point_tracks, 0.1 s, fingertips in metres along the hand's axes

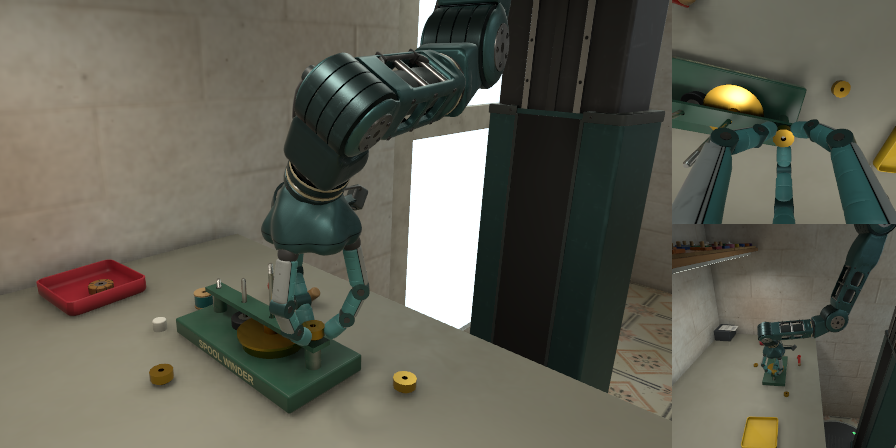R -24 107 533, 1 95 30, 47 26 -84, 21, tips 0 -18 152, 16 9 152, -17 10 151. Base. Camera 340, 0 -95 -31
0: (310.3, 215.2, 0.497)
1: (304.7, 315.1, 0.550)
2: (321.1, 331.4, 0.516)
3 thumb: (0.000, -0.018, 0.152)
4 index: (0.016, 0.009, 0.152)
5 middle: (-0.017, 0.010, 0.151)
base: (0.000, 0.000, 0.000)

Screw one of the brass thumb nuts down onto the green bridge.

0: (309.6, 214.5, 0.495)
1: (300.8, 314.7, 0.548)
2: (323.0, 330.3, 0.516)
3 thumb: (0.000, -0.019, 0.152)
4 index: (0.017, 0.010, 0.152)
5 middle: (-0.018, 0.010, 0.151)
